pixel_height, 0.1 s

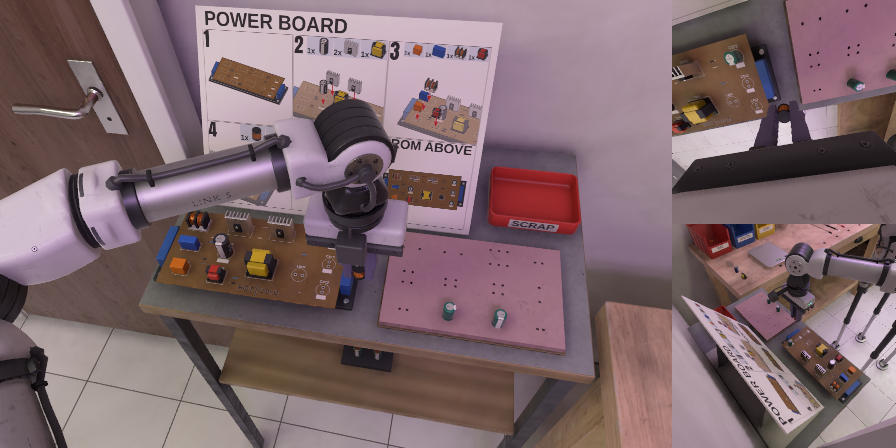R -5 585 360, 1 100 0, 98 -1 -19, 17. Camera 675, -5 80 59, 100 6 0

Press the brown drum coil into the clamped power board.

R320258087500500500492
